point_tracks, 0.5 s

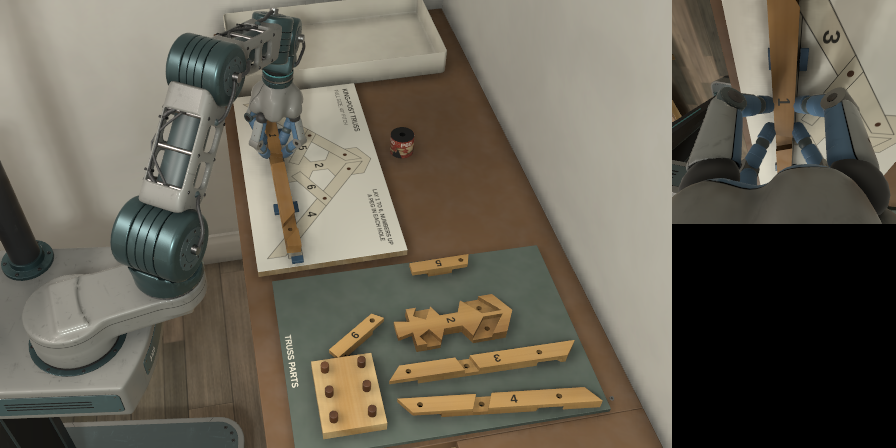R -127 -163 1610, -9 70 71, 82 46 -35, 36, tips 0 -27 156, 27 0 156, 0 27 156, -27 0 156. Base. Camera 1115, -2 -68 -73
0: (275.7, 96.1, 1.525)
1: (262.8, 138.1, 1.619)
2: (284.2, 149.4, 1.600)
3: (0.000, -0.027, 0.156)
4: (0.027, 0.000, 0.156)
5: (0.000, 0.027, 0.156)
6: (-0.027, 0.000, 0.156)
base: (0.000, 0.000, 0.000)

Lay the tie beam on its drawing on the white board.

0: (277.9, 98.9, 1.531)
1: (267.8, 142.0, 1.623)
2: (283.3, 150.3, 1.608)
3: (0.000, -0.011, 0.148)
4: (-0.001, -0.001, 0.140)
5: (0.000, 0.000, 0.141)
6: (0.001, -0.001, 0.141)
